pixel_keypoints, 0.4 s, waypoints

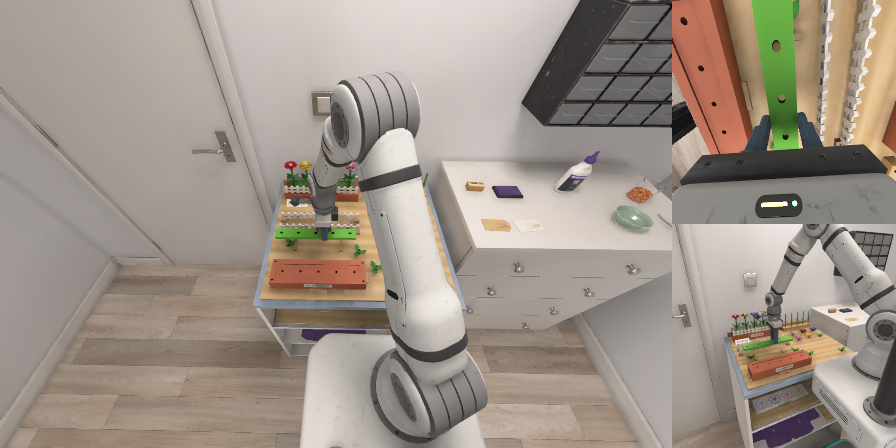R -38 27 859, 0 63 78, 1 -78 63, 38. Base. Head 2 51. Camera 793, 0 -63 -78

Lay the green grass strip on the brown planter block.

R487501474488543479488525473 B500500500 E499500
